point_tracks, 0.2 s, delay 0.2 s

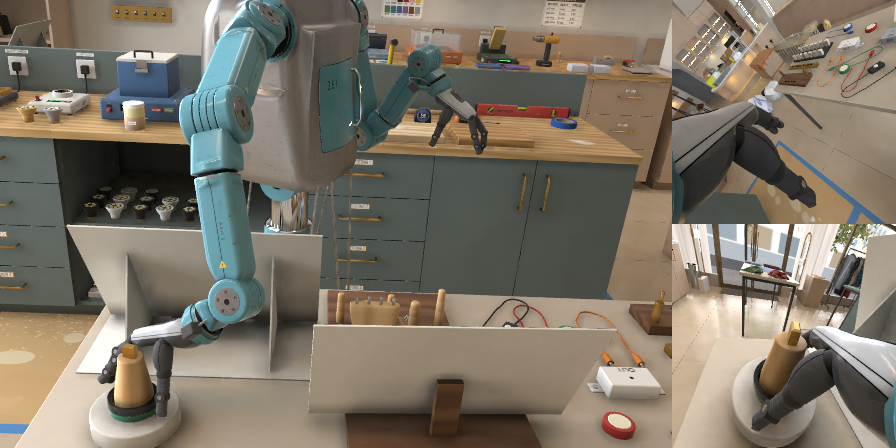R -311 259 951, -35 94 -1, -85 -31 43, 96, tips 15 -12 123, 24 106 124, 7 106 125. L 298 -195 1535, -5 92 39, -92 -19 33, 96, tips 15 12 123, 21 -106 124, 4 -106 125. Base. Camera 686, 5 -92 -39
0: (161.2, 318.0, 0.952)
1: (160.8, 407.6, 0.926)
2: (107.6, 375.2, 0.976)
3: (0.015, -0.012, 0.123)
4: (0.024, 0.106, 0.124)
5: (0.007, 0.106, 0.125)
10: (461.2, 96.6, 1.488)
11: (432.2, 141.2, 1.554)
12: (478.2, 148.3, 1.516)
13: (0.015, 0.012, 0.123)
14: (0.021, -0.106, 0.124)
15: (0.004, -0.106, 0.125)
base: (0.000, 0.000, 0.000)

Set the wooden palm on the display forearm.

0: (161.8, 302.1, 0.940)
1: (154.6, 389.1, 0.919)
2: (112.6, 362.7, 0.961)
3: (0.015, 0.004, 0.124)
4: (0.024, 0.089, 0.126)
5: (0.007, 0.091, 0.125)
